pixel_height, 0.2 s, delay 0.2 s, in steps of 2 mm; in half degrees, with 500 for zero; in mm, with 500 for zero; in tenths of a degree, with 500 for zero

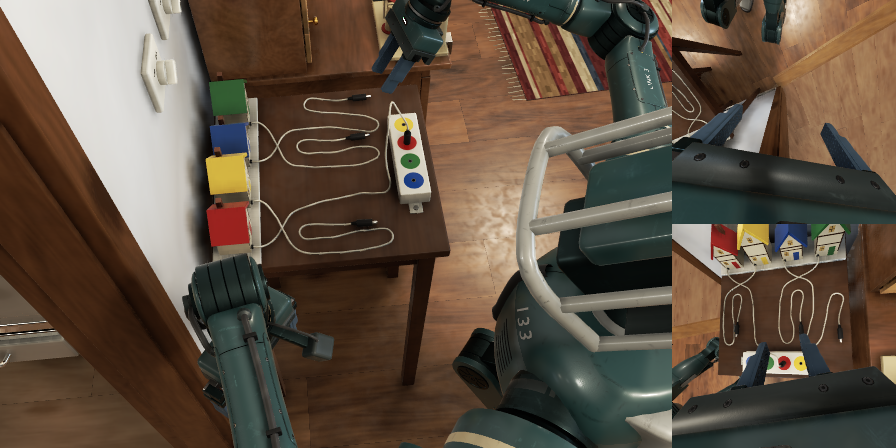R 47 827 819, -48 86 -19, -27 6 96, 43. L -124 764 279, 0 100 0, -52 0 -85, 110. Base. Camera 1769, -4 84 53, 100 4 0

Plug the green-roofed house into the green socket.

R359082458510506469500 L259368503500500500500 B500500500
